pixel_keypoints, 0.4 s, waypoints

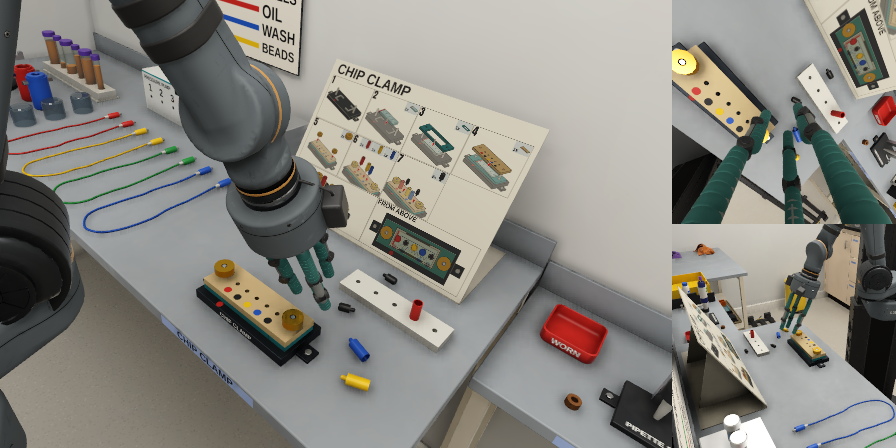R -28 83 611, 19 61 77, 57 -71 42, 42. Base. Camera 502, 10 -81 -57

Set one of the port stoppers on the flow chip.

R472499540493606521487553542 B500500500
